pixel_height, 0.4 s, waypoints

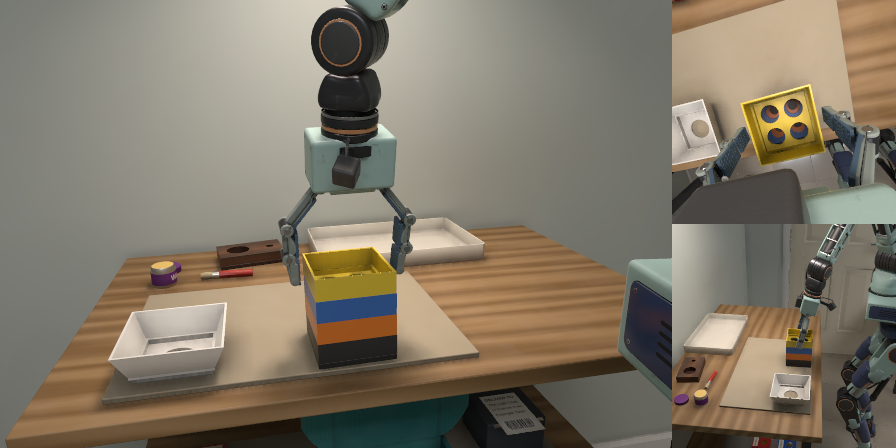R 7 230 600, -4 98 20, 98 0 20, 122. Camera 345, -1 27 96, 100 3 0

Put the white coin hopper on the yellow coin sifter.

R325252140500500500516
